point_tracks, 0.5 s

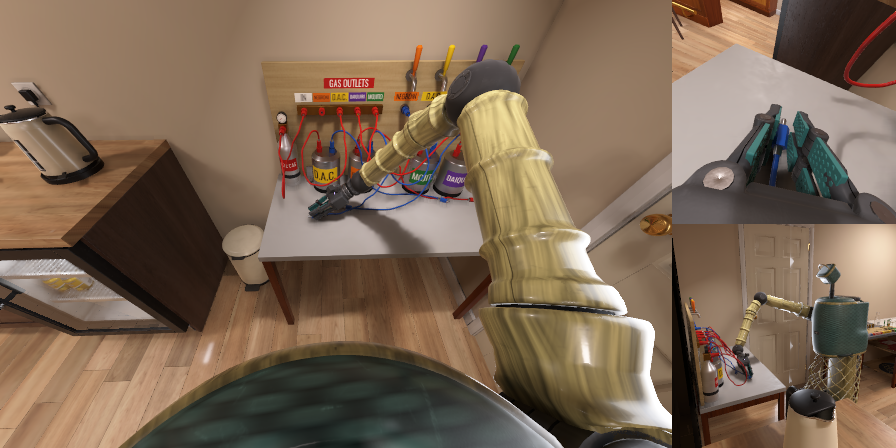R -86 -50 935, -81 49 32, -18 -72 67, 19. Base. Camera 686, 0 -69 -72
0: (337.7, 195.7, 0.897)
1: (314.9, 214.2, 0.922)
2: (313.8, 207.8, 0.948)
base: (0.000, 0.000, 0.000)

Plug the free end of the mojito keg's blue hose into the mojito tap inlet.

0: (357.5, 185.7, 0.801)
1: (332.2, 202.4, 0.858)
2: (332.2, 198.5, 0.869)
